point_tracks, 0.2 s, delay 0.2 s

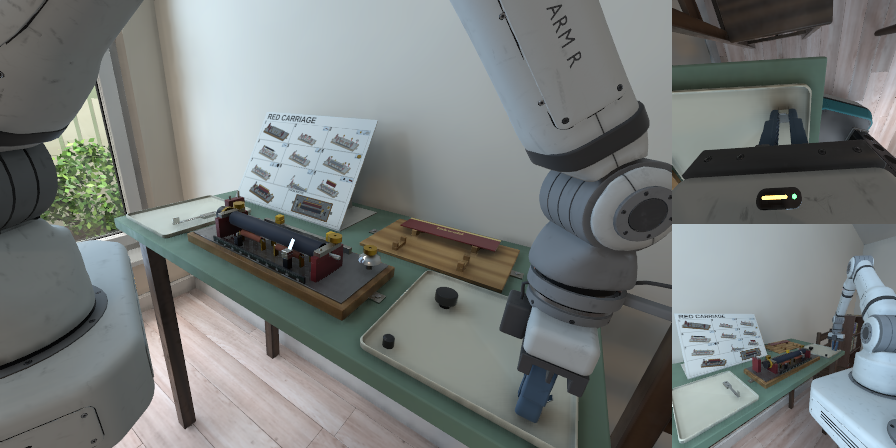R 207 187 330, -4 93 37, -57 29 -77, 14. Base. Camera 307, 4 -93 -37
0: (563.9, 304.8, 0.285)
1: (530.3, 387.0, 0.343)
2: (527.5, 409.8, 0.317)
base: (0.000, 0.000, 0.000)

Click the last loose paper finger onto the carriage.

0: (568.3, 285.0, 0.279)
1: (532.5, 376.3, 0.331)
2: (531.5, 389.6, 0.315)
